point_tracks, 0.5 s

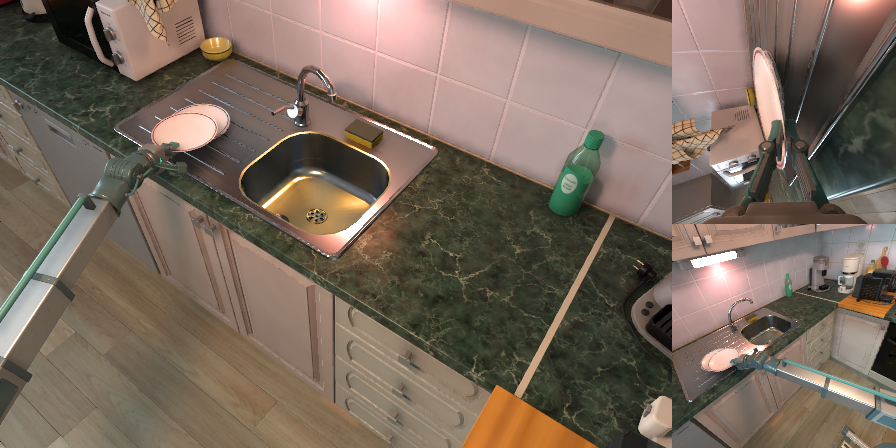R -461 -215 1433, 23 -41 88, -9 90 44, 3. Base. Camera 959, 0 -67 -74
0: (148.6, 159.6, 1.327)
1: (172.1, 143.2, 1.428)
2: (172.5, 151.1, 1.438)
base: (0.000, 0.000, 0.000)

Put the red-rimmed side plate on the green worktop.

0: (144.9, 150.1, 1.301)
1: (169.0, 134.0, 1.401)
2: (169.3, 140.9, 1.410)
